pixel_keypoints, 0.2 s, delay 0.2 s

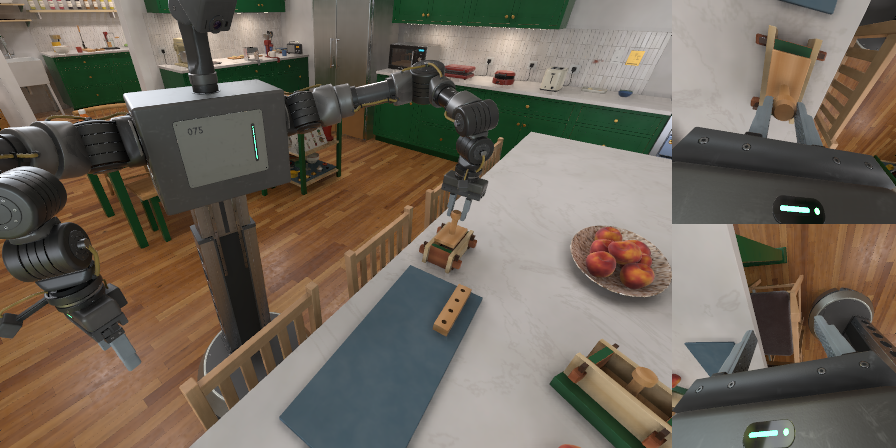R -375 219 551, 13 87 48, -84 -17 52, 80. L 362 -30 960, -1 83 56, -77 -36 52, 30. Base. Camera 667, 1 -83 -56

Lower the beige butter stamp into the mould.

R248610500 L627432505615484497621488513 B500500500
